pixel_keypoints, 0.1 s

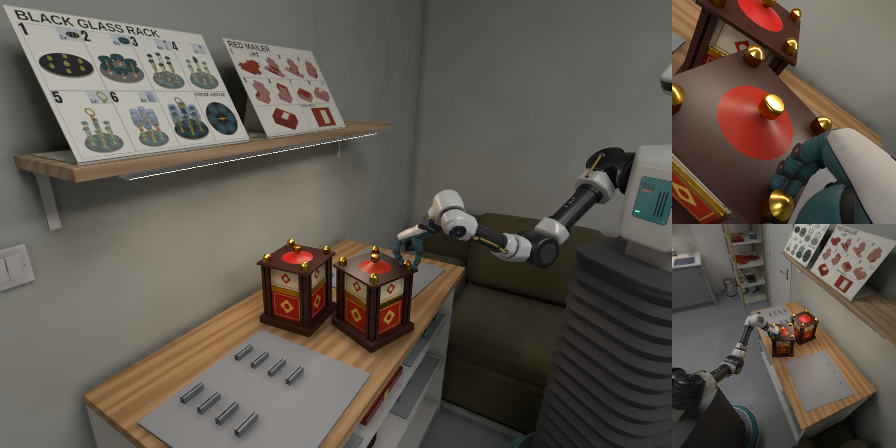R 218 118 1138, 1 95 33, -76 -21 62, 28, tips 16 25 125, 24 67 125, 7 69 125, -10 40 59, -22 41 53. Base. Camera 724, 0 -94 -33

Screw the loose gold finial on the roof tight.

R573501500580558509561556492t500500500i500501500m500500500r500500505l501498504
